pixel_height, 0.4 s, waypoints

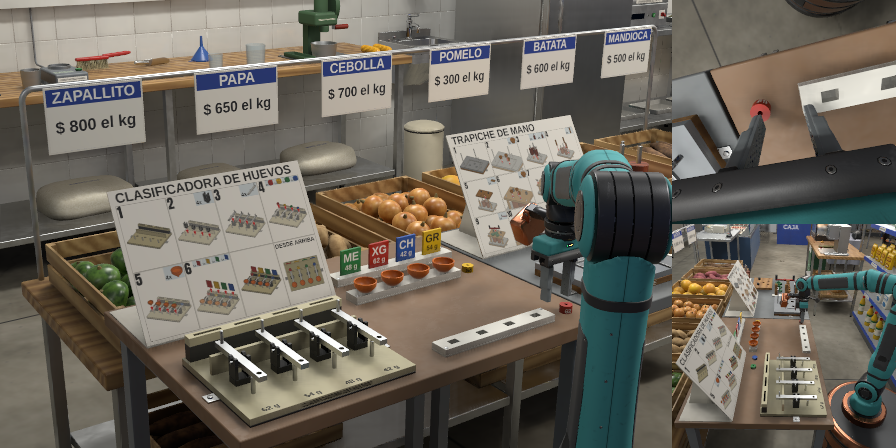R 438 718 1693, -1 100 0, -83 -1 -55, 46. Camera 767, 0 32 95, 100 0 0

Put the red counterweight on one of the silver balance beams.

R567292042500500499500
